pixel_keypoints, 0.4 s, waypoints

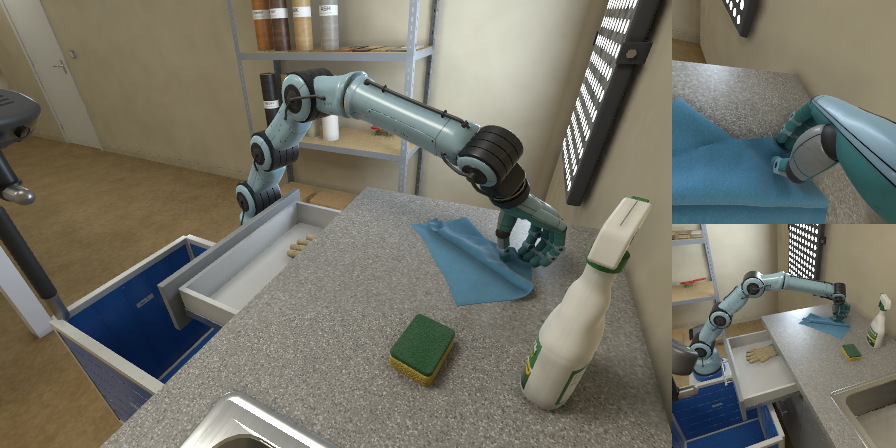R 373 60 688, 4 85 52, 98 -14 14, 23, tips 18 35 148, 25 77 149, 5 75 149, -15 74 145, -33 76 130. Camera 594, -4 -85 -52

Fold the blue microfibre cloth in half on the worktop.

R688471501665548502680545501t500504500i500495501m500494501r500492500l501491500
